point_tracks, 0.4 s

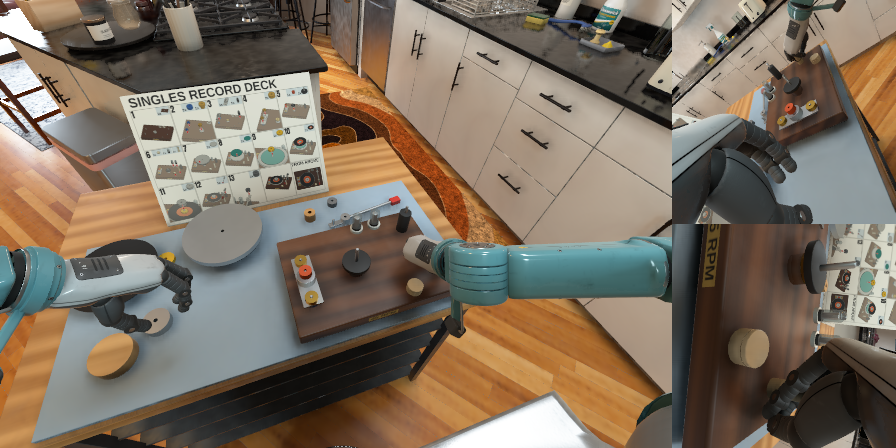R 198 71 592, 53 19 83, -73 -39 56, 0, tips 12 39 123, 23 44 123, 6 58 127. L -241 122 409, -1 66 75, -73 51 -45, 34, tips 15 -22 124, 24 -71 125, 6 -71 125. Base. Head -18 49. Camera 561, 0 -66 -75
0: (415.6, 251.4, 0.492)
1: (438.5, 260.7, 0.586)
2: (429.4, 256.1, 0.597)
3: (0.012, 0.039, 0.123)
4: (0.023, 0.044, 0.123)
5: (0.006, 0.058, 0.127)
10: (111.8, 263.2, 0.319)
11: (140.6, 324.2, 0.397)
12: (179.6, 299.1, 0.422)
13: (0.015, -0.022, 0.124)
14: (0.024, -0.071, 0.125)
15: (0.006, -0.071, 0.125)
base: (0.000, 0.000, 0.000)
head: (-0.310, 0.848)

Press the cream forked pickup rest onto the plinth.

0: (410.3, 252.3, 0.496)
1: (439.8, 258.7, 0.583)
2: (430.3, 254.9, 0.596)
3: (0.014, 0.040, 0.122)
4: (0.025, 0.049, 0.125)
5: (0.006, 0.050, 0.125)
10: (112.0, 263.2, 0.319)
11: (140.6, 324.2, 0.398)
12: (179.6, 299.1, 0.422)
14: (0.024, -0.072, 0.125)
